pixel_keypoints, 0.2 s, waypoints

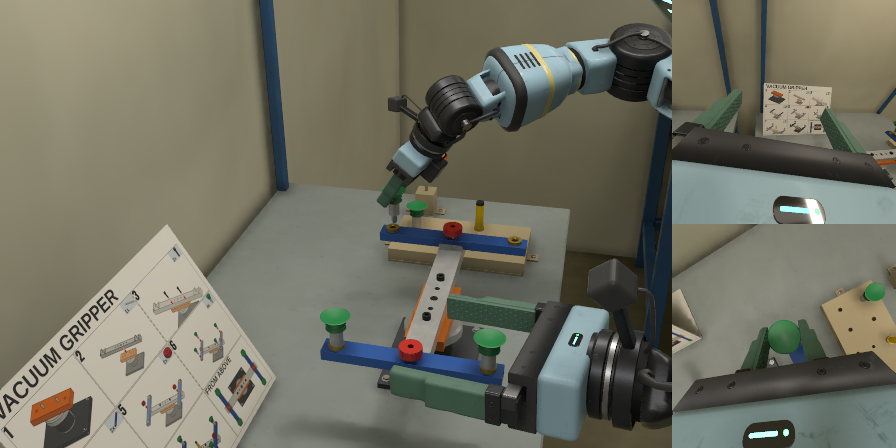R 96 -53 1367, -41 62 67, 53 -43 73, 40. L 79 93 629, -88 -11 45, 46 -36 81, 110. Base. Camera 825, -5 -87 -48

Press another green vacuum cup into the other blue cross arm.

R587385503546465505560447500 L755720500 B500500500
